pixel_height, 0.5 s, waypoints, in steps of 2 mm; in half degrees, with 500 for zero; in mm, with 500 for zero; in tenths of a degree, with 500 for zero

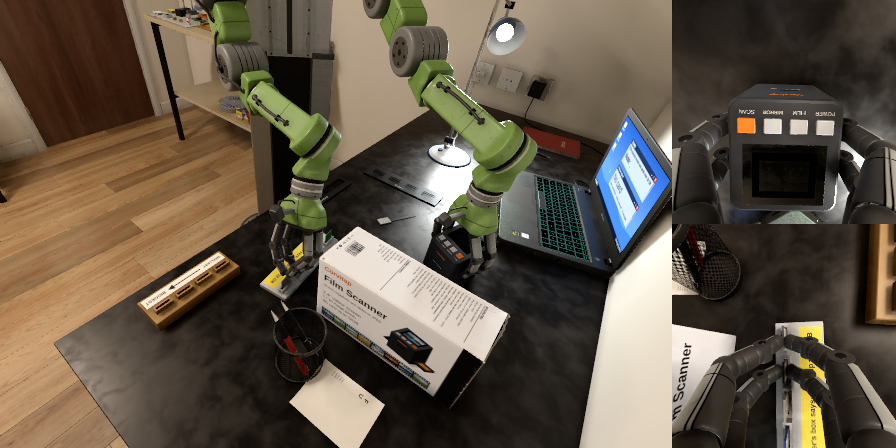R -45 516 448, -12 89 -43, -85 13 51, 0, tips 18 -7 146, 18 7 147, -18 8 147, -18 -8 147. L 302 508 505, 0 100 0, -42 0 91, 84, tips 18 50 146, 18 -50 147, -18 -50 147, -18 50 147. Base. Camera 1303, 5 66 75, 100 -8 0

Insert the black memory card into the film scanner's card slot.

R292260402500500500500t500501499i500496497m500495498r500505498 L455253397500500500480t500457490i500560479m500561479r500439480 B500501500
